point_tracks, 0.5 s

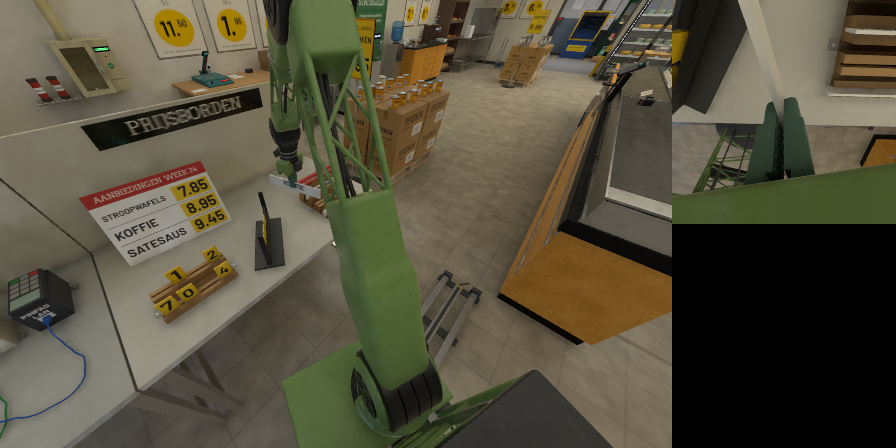R -176 -155 946, 1 71 70, 46 -63 63, 4. Base. Camera 760, 0 -72 -70
0: (288.9, 160.5, 0.862)
1: (291.6, 187.8, 0.938)
2: (294.8, 184.8, 0.953)
base: (0.000, 0.000, 0.000)

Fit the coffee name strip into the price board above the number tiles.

0: (262.0, 172.0, 0.800)
1: (266.4, 199.2, 0.881)
2: (271.4, 197.9, 0.887)
